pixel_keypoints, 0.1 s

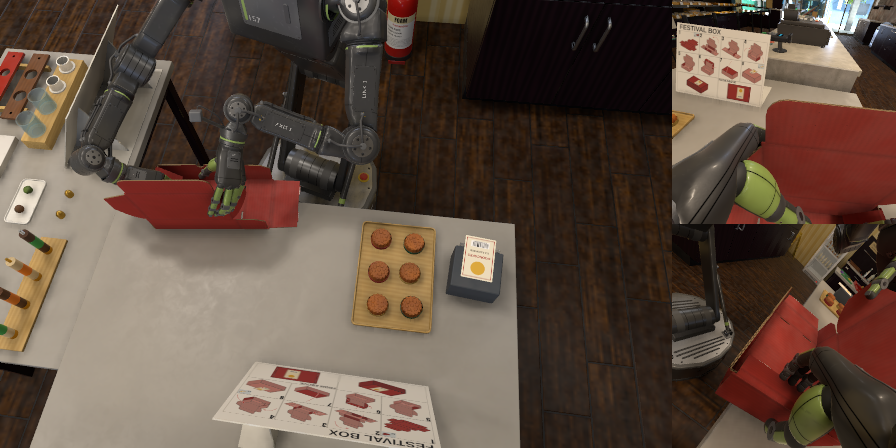R -486 -84 1373, 7 44 90, 100 -1 -7, 53, tips 15 15 124, 21 82 125, 4 83 125, -12 80 122, -27 81 109. L -312 -75 1203, -59 51 63, -34 -86 38, 94, tips 15 7 124, 20 -101 126, 4 -101 125, -12 -102 122, -27 -99 105. Base. Camera 2011, -4 -43 -90

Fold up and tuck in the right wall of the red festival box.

R311423507318456506340456508t500506500i500496500m500497500r500496500l500497500 L395408502368425500379479502t500500500i500500500m500499500r500500500l500499499 B500500500
